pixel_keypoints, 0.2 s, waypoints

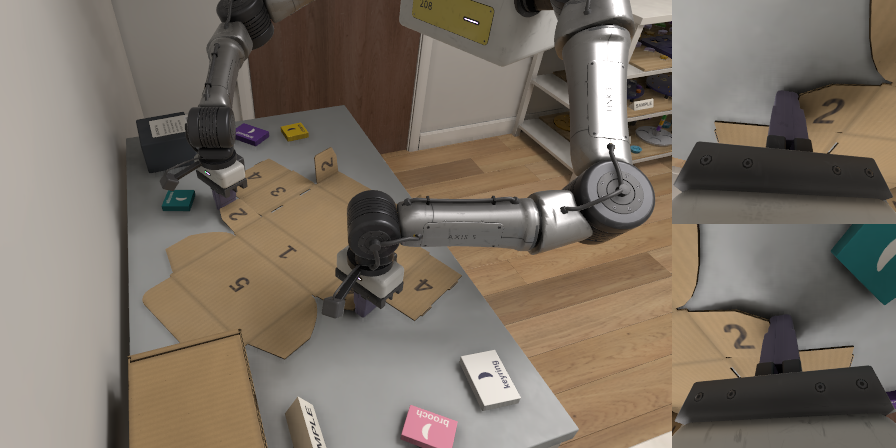R -224 -44 990, -1 75 66, -72 -46 52, 0. L 50 131 792, -1 75 66, -72 -46 52, 0. Base. Camera 633, 1 -75 -66

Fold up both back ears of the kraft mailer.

R382392495394469495388463495 L531535501521607503533620499 B500500500
